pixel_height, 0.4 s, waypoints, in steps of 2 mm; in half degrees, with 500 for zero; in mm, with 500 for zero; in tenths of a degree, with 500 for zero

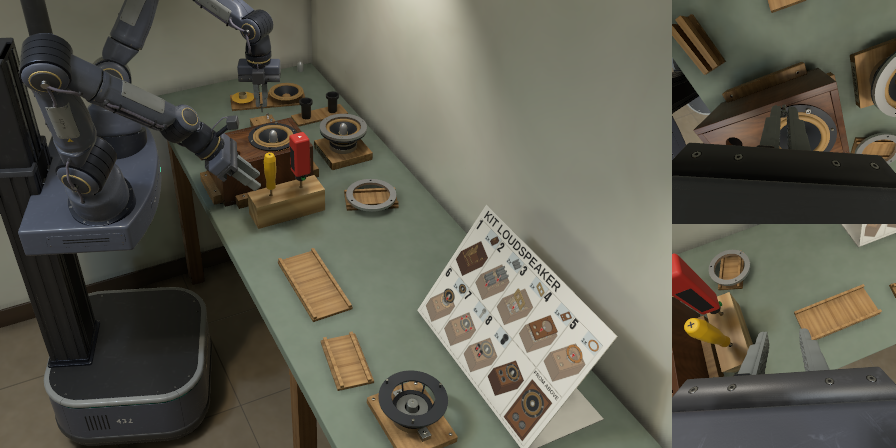R -190 1089 1491, 68 73 8, 11 0 -99, 36. L -203 1116 1888, 0 100 0, 100 0 -1, 8. Base. Camera 2109, 0 63 77, 100 0 0

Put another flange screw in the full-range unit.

R253178510 L266121499500507500492 B500500500
